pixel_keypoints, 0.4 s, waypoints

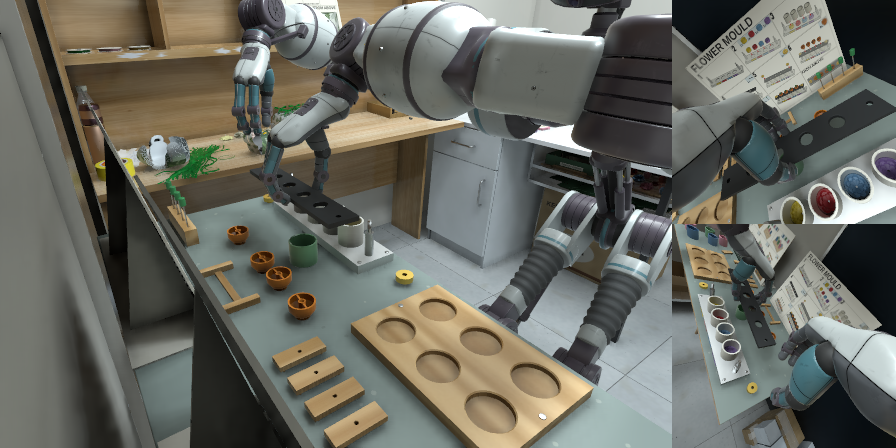R -175 -230 951, 2 90 44, -27 43 -86, 54, tips 22 21 153, 34 95 155, 9 95 155. L -65 -63 751, 1 90 44, 85 -24 46, 50, tips 22 -23 153, 34 -93 155, 9 -93 154. Camera 408, -2 -89 -45

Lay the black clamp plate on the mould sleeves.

R408273537419348532408358540t500500500i500500500m500501500 L487343579501431569477440580t502473494i499514498m499513497
